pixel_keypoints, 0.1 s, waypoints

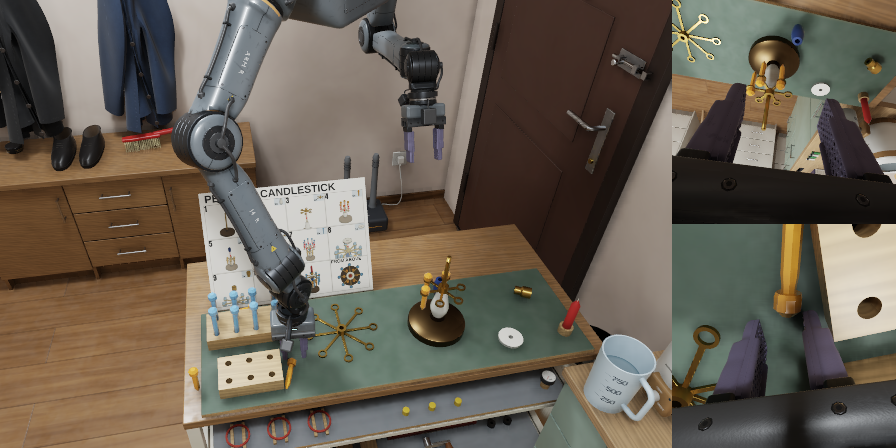R -97 293 1207, -2 78 63, -99 7 -11, 32. L 214 -165 1269, 7 96 26, 98 -12 17, 60. Base. Camera 1016, 2 -78 -63

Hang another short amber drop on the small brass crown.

R456635501469687500446689500 L585322500 B500499500
